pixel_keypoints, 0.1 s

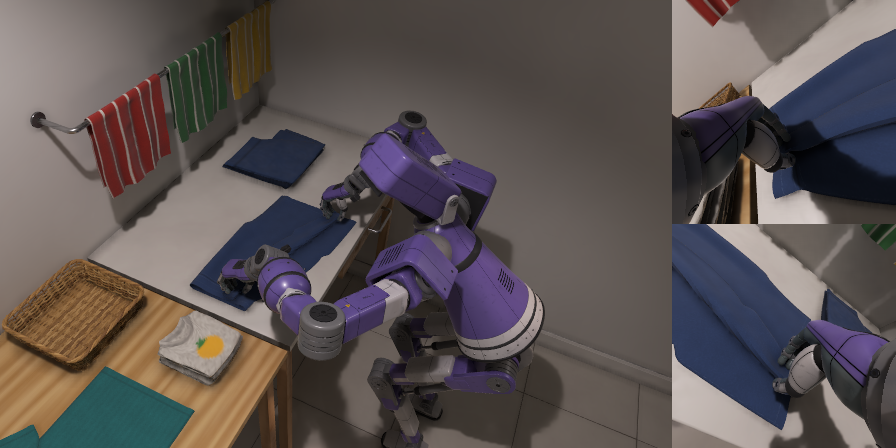R -6 -25 1734, 1 75 66, -90 -28 33, 23, tips 15 27 124, 21 66 125, 4 66 125, -12 66 122. L -273 177 1505, -13 69 71, 89 39 -22, 21, tips 15 -28 125, 21 -64 125, 4 -65 125, -13 -65 121. Base. Camera 2032, 5 -72 -69

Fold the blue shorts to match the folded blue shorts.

R497443499506491497491484500t500495500i500506500m500506500r500506500 L404551499412599497397588499t500506500i500493500m500493500r500493500
